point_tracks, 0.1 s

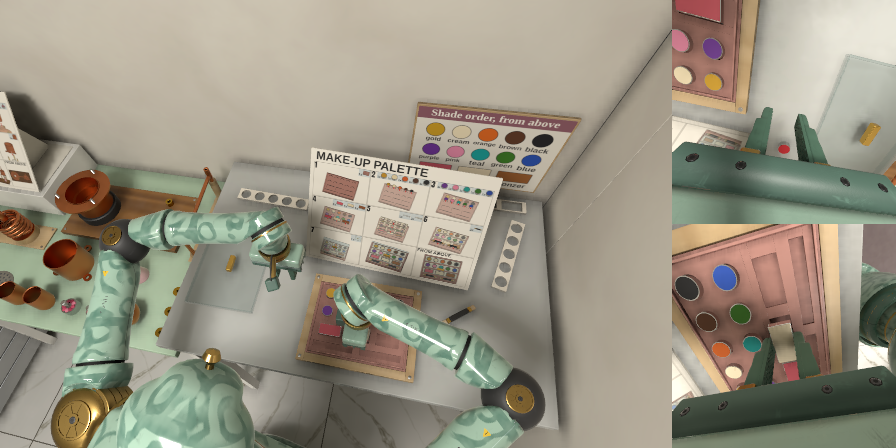R 52 245 889, 5 52 85, -20 84 -50, 25. L -121 117 933, 5 52 85, -98 -14 15, 29. Base. Camera 935, -5 -52 -86
0: (357.6, 314.1, 0.787)
1: (359.4, 321.4, 0.900)
2: (355.9, 340.7, 0.878)
10: (275.0, 248.6, 0.830)
11: (274.4, 270.2, 0.936)
12: (294.2, 273.5, 0.929)
base: (0.000, 0.000, 0.000)

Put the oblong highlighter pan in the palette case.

0: (357.8, 314.3, 0.789)
1: (359.2, 323.3, 0.901)
2: (356.4, 339.2, 0.882)
10: (274.8, 248.5, 0.830)
11: (274.2, 270.1, 0.936)
12: (294.1, 273.4, 0.929)
